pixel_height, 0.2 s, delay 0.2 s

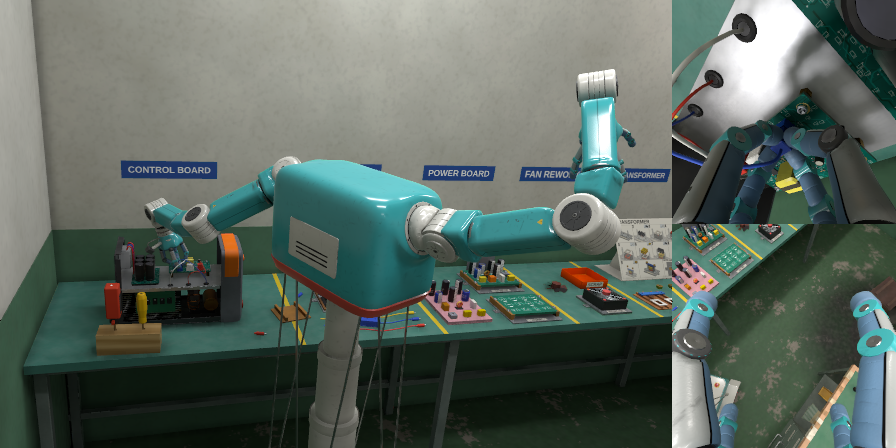R 622 218 1249, 45 74 50, 33 38 -86, 126, tips 0 -73 123, 72 0 123, 0 72 123, -72 0 123. L -496 814 1837, 30 95 8, -92 31 -22, 8, tips 0 9 122, 10 0 122, 0 -12 122, -9 0 122. Base. Camera 1011, 3 32 95, 100 -8 0

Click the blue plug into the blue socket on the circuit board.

R601158792m500500500r500500500 L178264193500498510492t500476482i466500470m500534472r533500470 B500500500
